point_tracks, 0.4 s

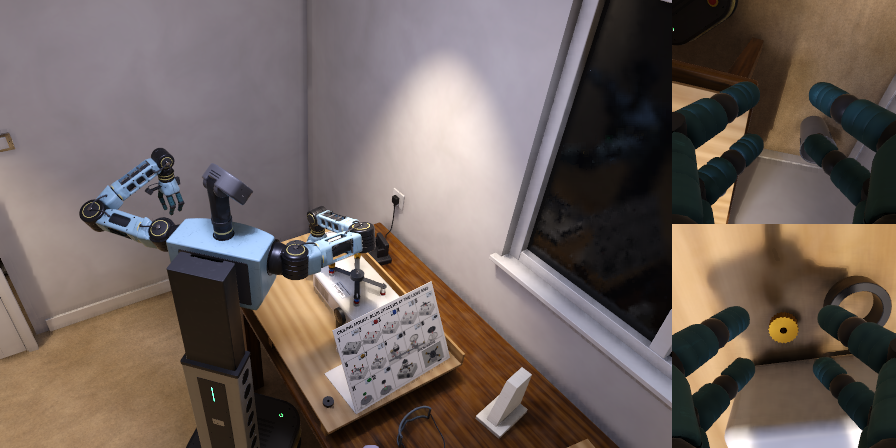R -78 146 2212, -3 80 59, 93 -20 31, 39, tips 18 -28 131, 19 28 131, -19 27 131, -19 -27 131. L -646 -65 2068, -3 80 60, -70 -44 56, 28, tips 19 22 131, 19 -22 131, -19 -21 131, -19 21 131. Base. Camera 1607, 3 -80 -60
0: (316.8, 235.0, 2.141)
1: (310.1, 259.0, 2.203)
2: (323.2, 255.9, 2.221)
3: (0.018, -0.028, 0.131)
4: (0.019, 0.028, 0.131)
5: (-0.019, 0.027, 0.131)
6: (-0.019, -0.027, 0.131)
10: (166.3, 181.0, 1.996)
11: (168.2, 204.1, 2.081)
12: (174.6, 209.3, 2.055)
13: (0.019, 0.022, 0.131)
14: (0.019, -0.022, 0.131)
15: (-0.019, -0.021, 0.131)
16: (-0.019, 0.021, 0.131)
base: (0.000, 0.000, 0.000)

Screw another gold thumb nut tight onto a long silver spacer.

0: (316.9, 236.6, 2.143)
1: (310.2, 260.3, 2.206)
2: (323.2, 257.2, 2.224)
3: (0.019, -0.028, 0.131)
4: (0.019, 0.027, 0.131)
15: (-0.019, -0.022, 0.131)
16: (-0.019, 0.021, 0.130)
base: (0.000, 0.000, 0.001)
